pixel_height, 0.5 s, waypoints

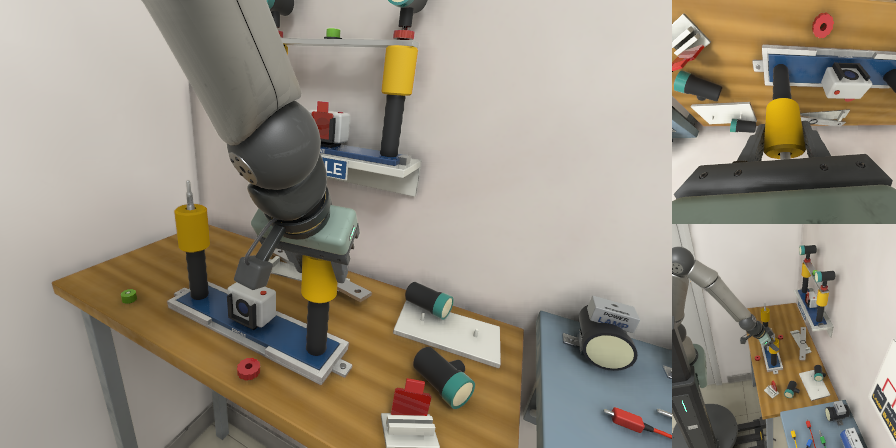R -5 237 410, 20 83 52, -94 0 35, 49. Base. Camera 394, 3 38 92, 100 -7 0

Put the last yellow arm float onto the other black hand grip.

R320267156500500500523 B500500500
